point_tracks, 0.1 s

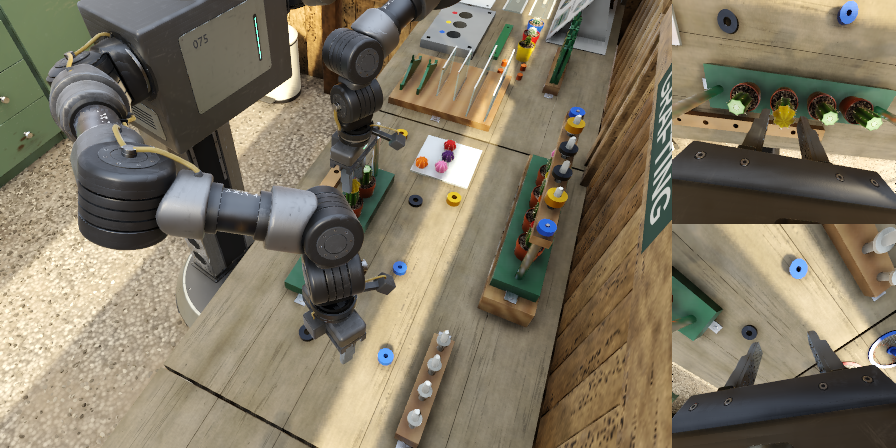R -4 195 787, 0 62 78, 56 65 -52, 64. L 36 -94 993, 0 62 78, -52 67 -53, 39. Camera 847, 0 -63 -78
0: (332.2, 303.7, 0.693)
1: (319.3, 319.1, 0.809)
2: (346.8, 357.9, 0.766)
10: (353.9, 135.6, 0.899)
11: (345.0, 187.4, 0.978)
12: (358.8, 170.5, 1.009)

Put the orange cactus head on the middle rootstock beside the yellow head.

0: (332.1, 303.4, 0.693)
1: (319.2, 318.9, 0.809)
2: (346.7, 357.7, 0.765)
10: (356.4, 121.0, 0.876)
11: (347.1, 175.3, 0.954)
12: (361.2, 158.4, 0.986)
